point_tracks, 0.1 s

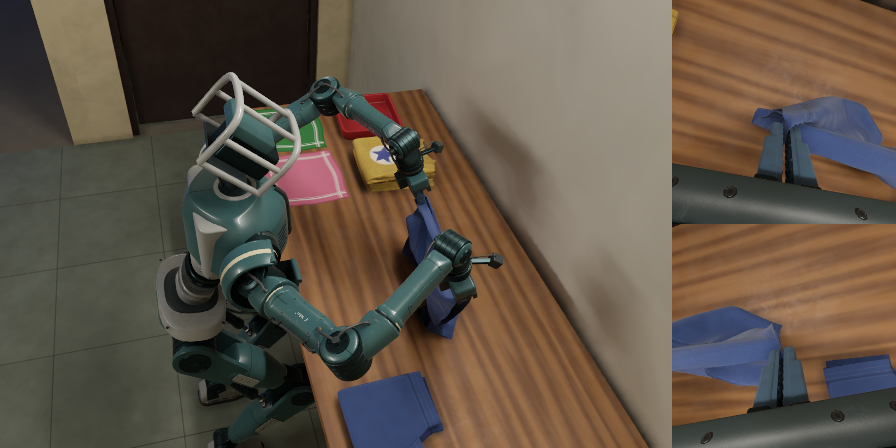R 283 163 1465, 23 55 80, 26 76 -59, 2. L 223 -67 1704, 28 61 74, 29 68 -67, 5. Base. Camera 1384, 5 -70 -71
0: (455.1, 268.6, 1.368)
1: (457.4, 290.4, 1.471)
2: (461.1, 298.5, 1.458)
10: (410.4, 166.8, 1.615)
11: (421.0, 200.7, 1.695)
12: (417.4, 194.5, 1.712)
base: (0.000, 0.000, 0.000)

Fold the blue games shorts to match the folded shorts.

0: (464.3, 258.2, 1.350)
1: (469.7, 280.6, 1.451)
2: (473.2, 287.8, 1.439)
10: (414.7, 154.5, 1.599)
11: (427.7, 188.0, 1.679)
12: (423.9, 181.3, 1.697)
